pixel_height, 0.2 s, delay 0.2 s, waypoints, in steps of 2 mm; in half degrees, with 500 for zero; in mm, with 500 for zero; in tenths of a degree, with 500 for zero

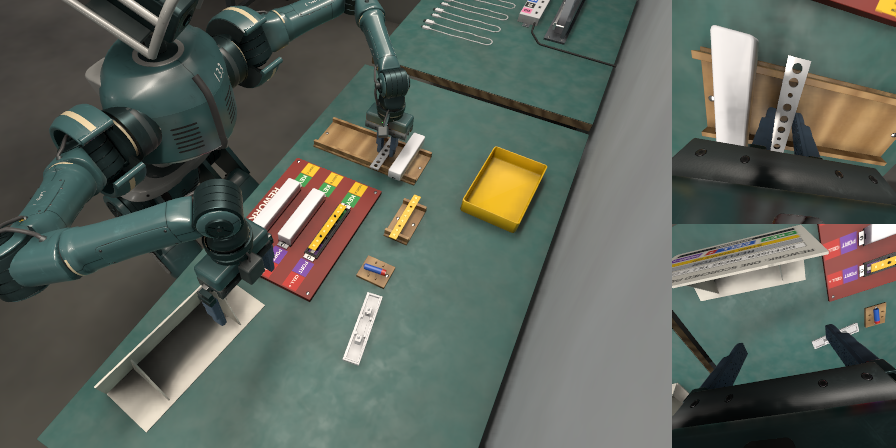R -156 688 394, 0 100 0, 56 0 83, 110. L 125 895 935, -1 100 0, -87 -1 49, 24. Base. Camera 1682, -1 79 61, 100 1 0

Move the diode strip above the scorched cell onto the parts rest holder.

R244288497 L385148395501500499508 B500500500
